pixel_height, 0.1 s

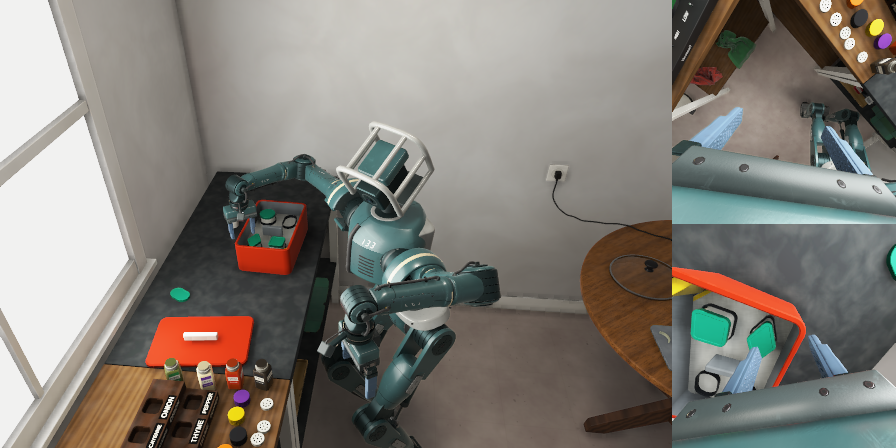R -372 1195 1628, -3 100 4, -91 -1 -42, 67. L 28 983 804, 0 100 0, -39 0 92, 110. Base. Camera 1351, -1 58 81, 100 2 0

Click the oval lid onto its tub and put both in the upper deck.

R228237157504490501501 L357371368 B500500500
